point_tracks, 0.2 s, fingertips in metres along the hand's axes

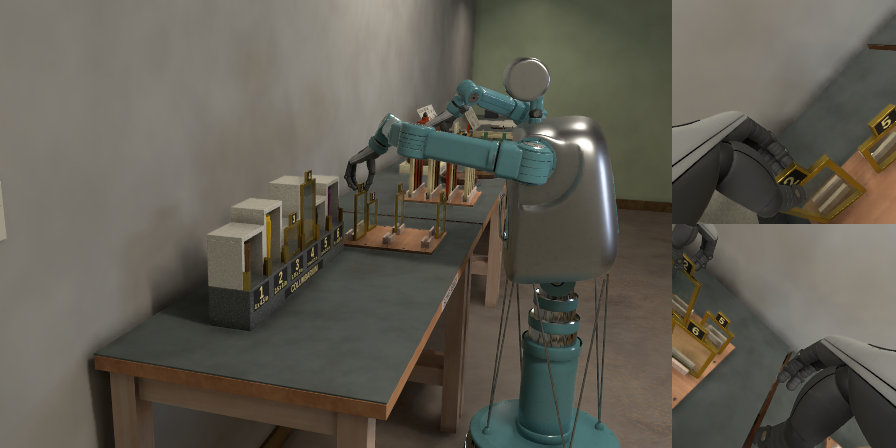R 340 -257 2439, -1 97 25, -94 -9 33, 56, tips 14 11 124, 21 82 126, 4 82 126. L 80 -120 2256, 0 97 25, 91 11 -40, 20, tips 15 -29 124, 21 -64 125, 4 -65 125. Base. Camera 612, 1 -97 -25
0: (435.3, 113.3, 2.409)
1: (444.7, 149.0, 2.426)
2: (423.0, 147.7, 2.451)
3 thumb: (0.014, 0.011, 0.124)
4 index: (0.021, 0.082, 0.126)
5 middle: (0.004, 0.082, 0.126)
10: (360.8, 147.8, 2.226)
11: (366.1, 185.8, 2.248)
12: (354.5, 184.7, 2.264)
13 thumb: (0.015, -0.029, 0.124)
14 index: (0.021, -0.064, 0.125)
15 middle: (0.004, -0.065, 0.125)
base: (0.000, 0.000, 0.000)

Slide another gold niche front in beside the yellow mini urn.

0: (435.3, 113.3, 2.409)
1: (444.7, 149.0, 2.426)
2: (422.9, 147.8, 2.451)
3 thumb: (0.015, 0.011, 0.124)
5 middle: (0.004, 0.083, 0.126)
10: (360.8, 147.7, 2.226)
11: (365.3, 185.7, 2.249)
12: (355.3, 184.8, 2.263)
13 thumb: (0.015, -0.034, 0.124)
14 index: (0.021, -0.061, 0.125)
15 middle: (0.004, -0.061, 0.125)
